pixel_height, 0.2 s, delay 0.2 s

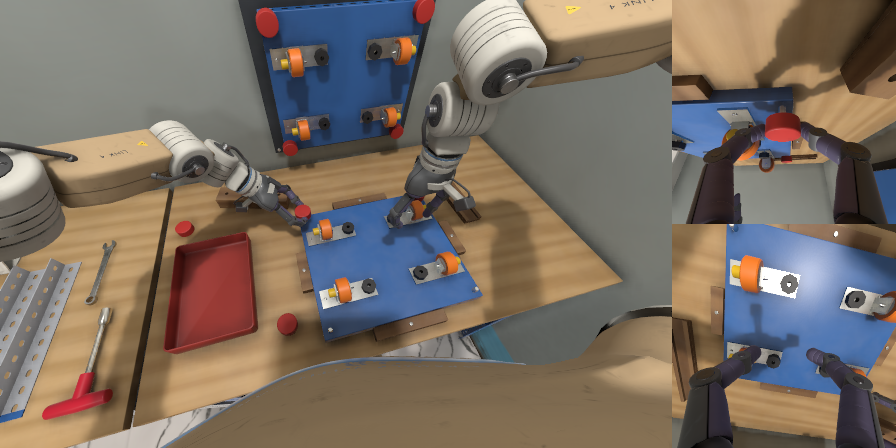R 163 408 307, 0 100 0, -91 0 -41, 53, tips 0 -35 146, 0 34 146. L -90 491 390, 58 80 15, -25 0 97, 33, tips 0 24 144, 0 -26 145. Base. Camera 552, 0 81 58, 100 0 0

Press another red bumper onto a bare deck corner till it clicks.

R413217145500500500501t500500499i500500500 L300212055498500501485t500459476i500557457
